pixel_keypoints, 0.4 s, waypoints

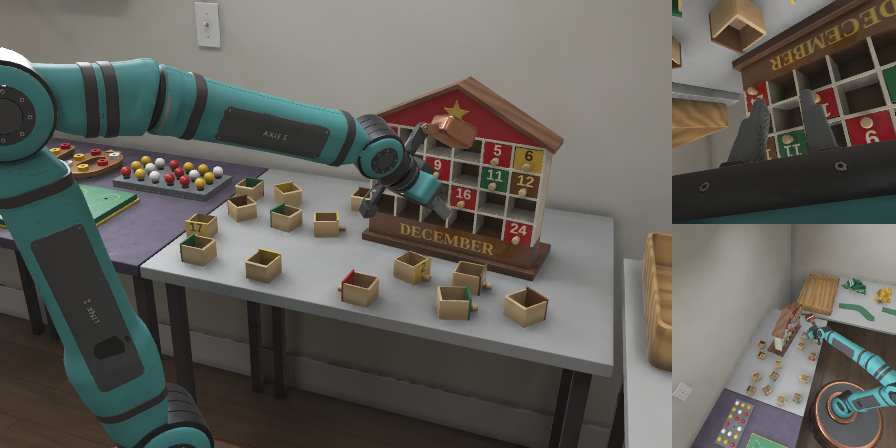R 187 -29 1248, 57 43 70, -61 -35 71, 30. Base. Camera 671, 1 -90 -43

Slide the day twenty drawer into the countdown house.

R509445526551519496544502503 B500500500
